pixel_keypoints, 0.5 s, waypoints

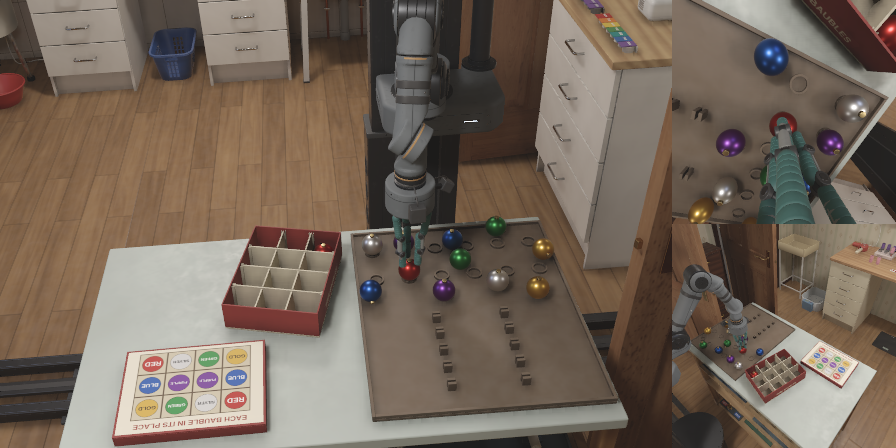R 157 72 1695, 5 79 61, -94 -18 30, 22. Base. Camera 1164, -4 -79 -61

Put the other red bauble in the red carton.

R572482500578550501565546499
